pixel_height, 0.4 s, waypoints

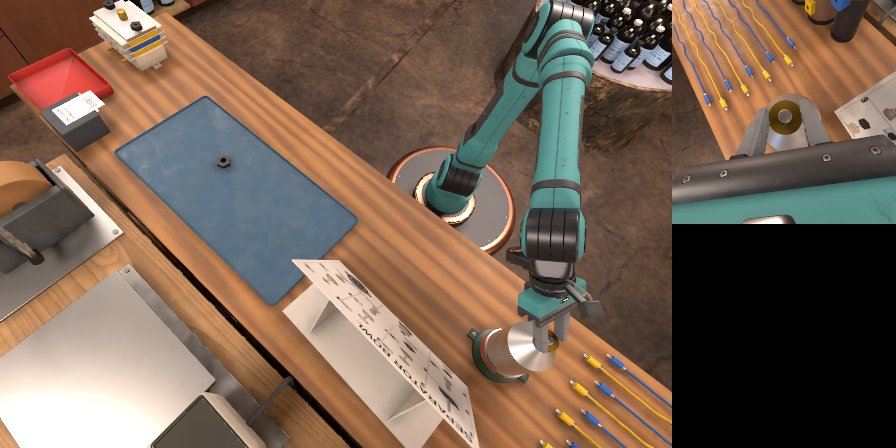R 459 661 118, 29 74 -60, -90 0 -43, 38. Base. Camera 874, 7 88 46, 100 -8 0

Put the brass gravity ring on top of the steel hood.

R550340210503500501462 B500500500
